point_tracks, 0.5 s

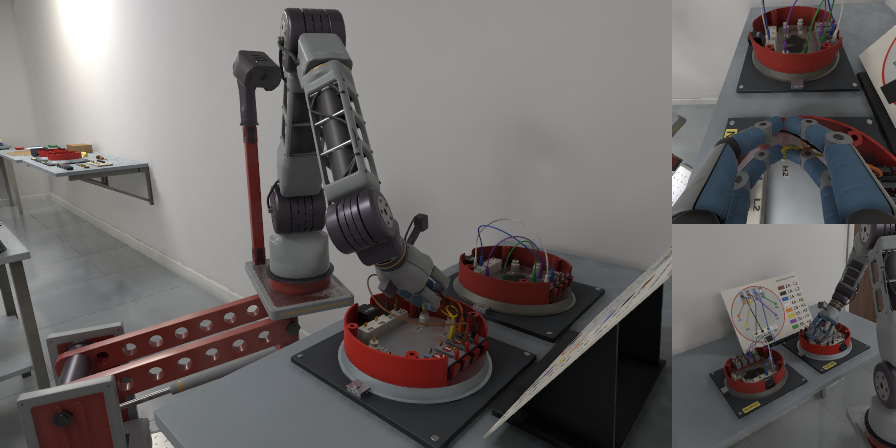R 163 124 786, 52 51 69, 71 19 -68, 0, tips 18 -8 147, 18 8 147, -18 7 146, -18 -7 146. Base. Camera 414, -2 -96 -27
0: (398.7, 262.8, 0.703)
1: (422.1, 291.2, 0.792)
2: (431.7, 294.6, 0.779)
3: (0.018, -0.008, 0.147)
4: (0.018, 0.008, 0.147)
5: (-0.018, 0.007, 0.146)
6: (-0.018, -0.007, 0.146)
base: (0.000, 0.000, 0.000)

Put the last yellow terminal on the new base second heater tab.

0: (397.0, 262.7, 0.708)
1: (422.0, 292.0, 0.795)
2: (431.6, 295.2, 0.781)
5: (-0.018, -0.043, 0.096)
6: (-0.018, 0.045, 0.093)
